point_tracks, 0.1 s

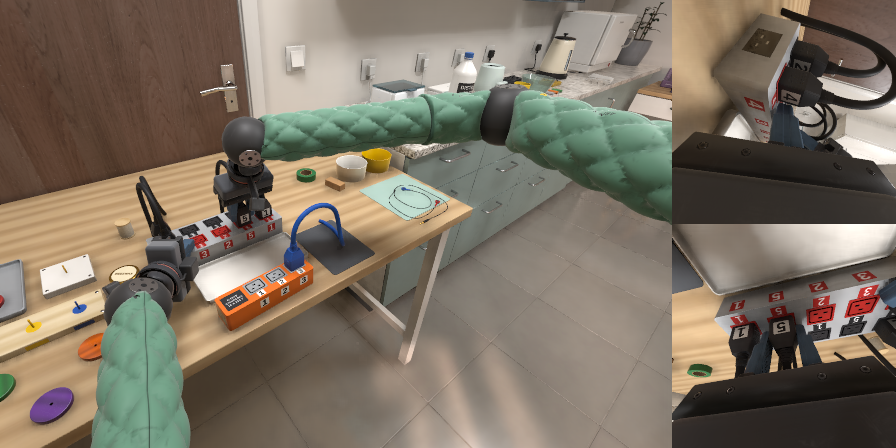R -214 -26 760, -27 58 77, -77 35 -53, 33. L -304 44 687, -7 -39 92, 3 -92 -38, 0. Camera 511, 4 -81 -59
0: (243.8, 175.2, 0.668)
1: (251.2, 207.8, 0.774)
2: (229.8, 215.6, 0.746)
10: (163.0, 275.3, 0.576)
11: (186.1, 240.0, 0.683)
12: (187.4, 248.7, 0.690)

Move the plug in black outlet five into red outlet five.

0: (244.6, 182.6, 0.679)
1: (249.4, 214.9, 0.782)
2: (233.6, 220.9, 0.760)
10: (166.2, 279.6, 0.588)
11: (189.0, 246.6, 0.697)
12: (190.2, 255.3, 0.704)
